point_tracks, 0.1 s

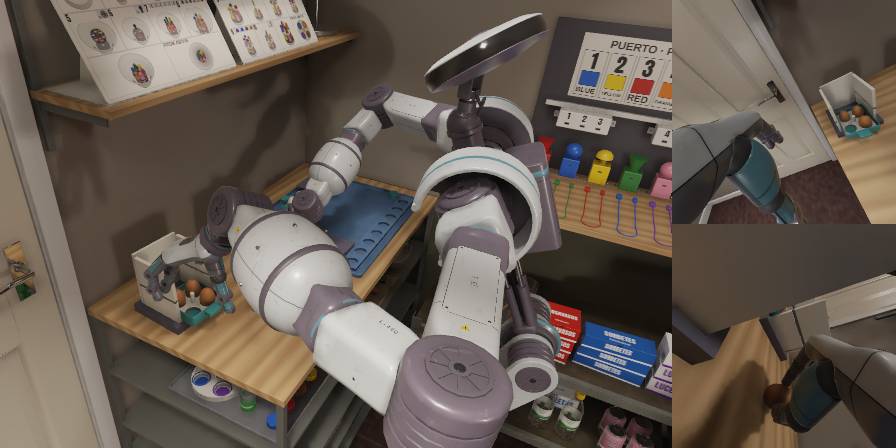R -289 89 1562, -65 49 58, -60 14 -79, 17, tips 22 33 153, 23 85 154, 9 56 78. L -274 141 966, -6 86 51, 96 20 -22, 119, tips 22 14 152, 30 -130 154, 6 -130 154. Base. Camera 931, 5 -86 -51
0: (264.5, 233.4, 1.492)
1: (247.0, 250.5, 1.577)
2: (238.1, 252.6, 1.547)
3: (0.022, 0.033, 0.153)
4: (0.023, 0.085, 0.154)
5: (0.009, 0.056, 0.078)
10: (188.6, 243.8, 0.905)
11: (226.4, 304.1, 0.951)
12: (162.3, 287.4, 0.981)
13: (0.022, 0.014, 0.152)
14: (0.030, -0.130, 0.154)
15: (0.006, -0.130, 0.154)
base: (0.000, 0.000, 0.000)

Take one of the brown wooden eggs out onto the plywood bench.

0: (264.5, 233.4, 1.492)
1: (247.1, 250.5, 1.577)
2: (238.0, 252.7, 1.547)
3: (0.022, 0.032, 0.153)
4: (0.023, 0.086, 0.154)
